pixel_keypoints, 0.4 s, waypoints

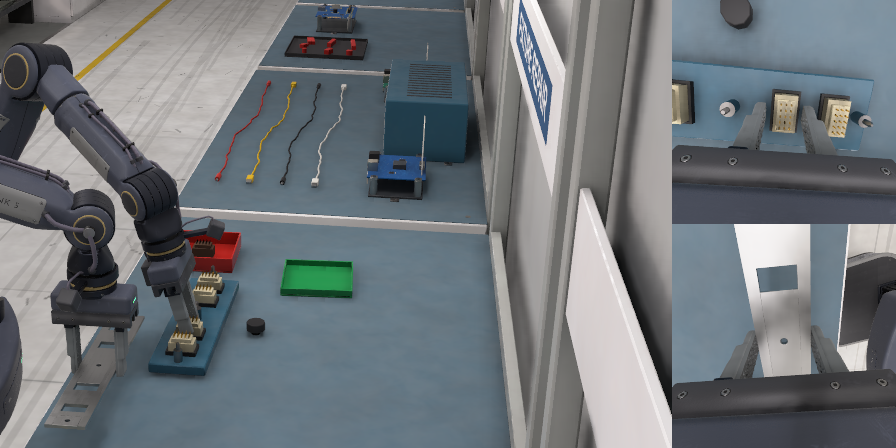R -337 200 1593, -2 92 38, -100 -5 7, 53. L -240 157 1822, 23 91 35, -8 37 -92, 38. Camera 886, 3 -93 -38

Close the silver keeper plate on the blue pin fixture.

R269583516295697516253693515 L332483494347600489357569500
